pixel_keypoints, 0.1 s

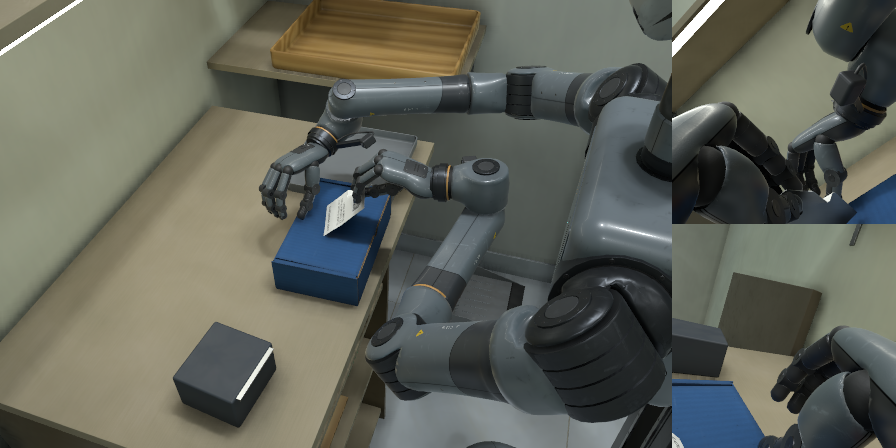R -85 -25 1166, -15 98 14, -78 -3 -63, 30, tips 17 23 123, 26 70 125, 6 70 125, -15 71 121. L 49 -64 1113, -67 40 63, 70 63 34, 0, tips 17 -38 123, 24 -52 124, 6 -50 124, -13 -48 121. Base. Camera 880, -4 -73 -68

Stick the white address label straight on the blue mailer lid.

R464387501466482503443479500t498496501i500500500r500500500 L572393496525443494517431493t501496499i500503499m500501499r500500500 B500500500
